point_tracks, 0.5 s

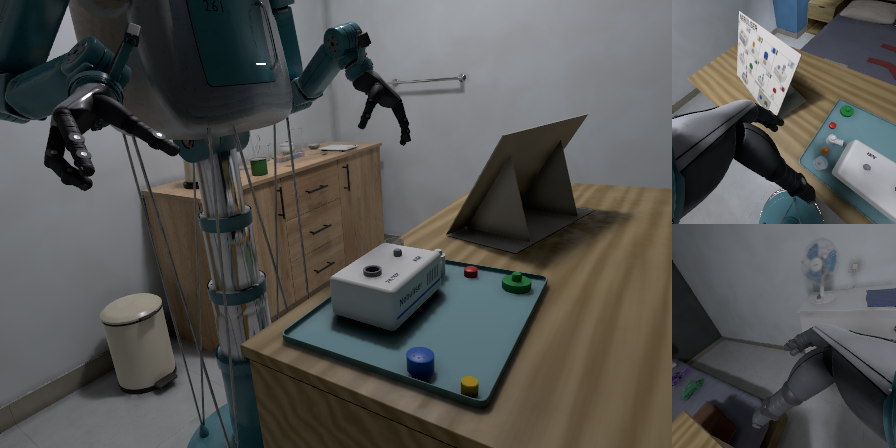R -237 -75 510, 76 62 -17, -47 35 -81, 96, tips 15 -12 123, 21 106 124, 4 106 125. L 107 -203 968, -4 97 -24, -86 -16 -49, 96, tips 15 12 123, 21 -106 124, 4 -106 125. Base. Camera 406, -8 -95 -31
0: (60.9, 98.1, 0.530)
1: (168.2, 147.2, 0.557)
2: (82.4, 170.4, 0.462)
3: (0.015, -0.012, 0.123)
4: (0.021, 0.106, 0.124)
5: (0.004, 0.106, 0.125)
10: (384.4, 81.2, 0.997)
11: (361.8, 123.0, 0.939)
12: (404.5, 136.7, 0.996)
13: (0.015, 0.012, 0.123)
14: (0.021, -0.106, 0.124)
15: (0.004, -0.106, 0.125)
base: (0.000, 0.000, 0.000)

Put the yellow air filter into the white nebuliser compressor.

0: (64.8, 96.7, 0.532)
1: (171.3, 146.1, 0.559)
2: (86.3, 168.5, 0.464)
10: (385.8, 81.6, 1.000)
11: (363.2, 123.1, 0.942)
12: (405.7, 137.0, 0.998)
base: (0.001, 0.003, 0.000)
